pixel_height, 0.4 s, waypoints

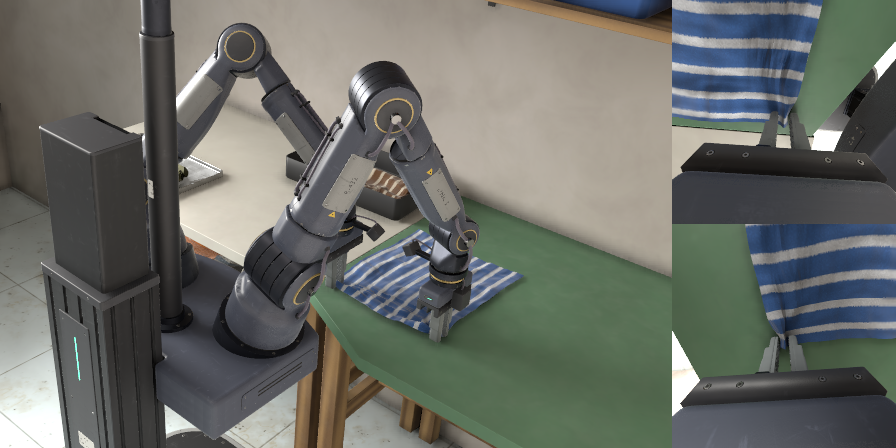R 253 906 1236, 1 100 2, 64 -3 77, 14. L 57 906 1397, 1 100 1, -63 2 -77, 16. Base. Camera 919, 3 49 87, 100 -7 0

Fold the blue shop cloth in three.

R438333010499500501491 L334280010499500501497 B500500500
